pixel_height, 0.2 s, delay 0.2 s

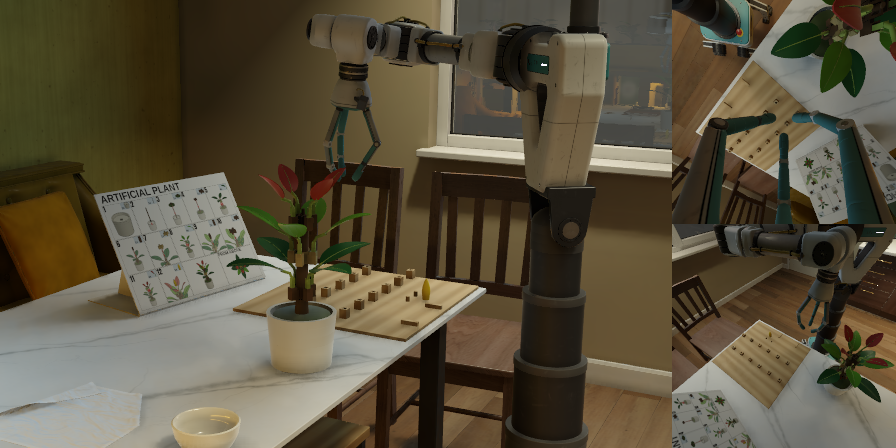R 23 346 2020, -6 99 10, -96 -9 25, 29, tips 0 -21 200, 18 11 200, -18 10 200. Base. Camera 698, 0 22 98, 100 -1 0

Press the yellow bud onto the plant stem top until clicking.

R369196288495535501499t500500500i500500500m500500500 B500500500
